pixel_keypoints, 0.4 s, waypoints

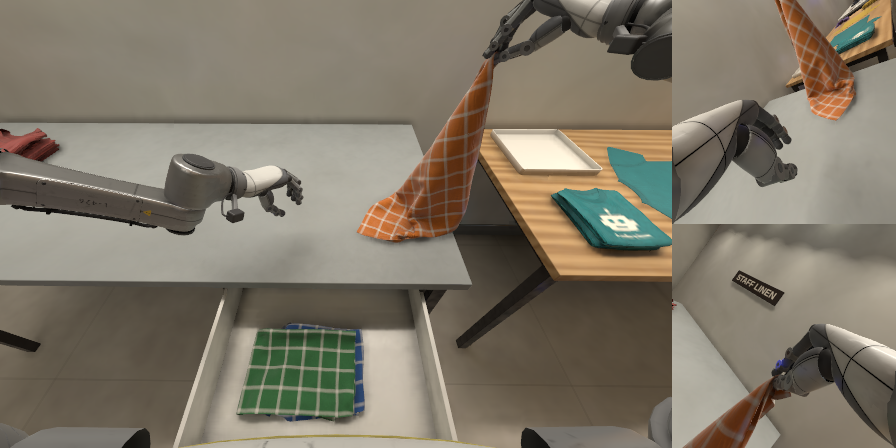R 298 -320 468, -38 11 92, -45 -89 -8, 0, tips 17 41 136, 26 55 136, 6 54 137, -11 51 131. L -118 -46 627, 21 48 85, -68 70 -22, 32, tips 15 -27 135, 25 -75 136, 6 -75 135, -11 -76 131. Base. Head 0 49. Camera 1364, 0 -66 -75

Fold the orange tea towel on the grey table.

R738152501660250500656235500t503523491i496488495m500493496r500500500 L474430536477487525489470528t500500500i500500500m500499500r500500500 B500500500 E500500
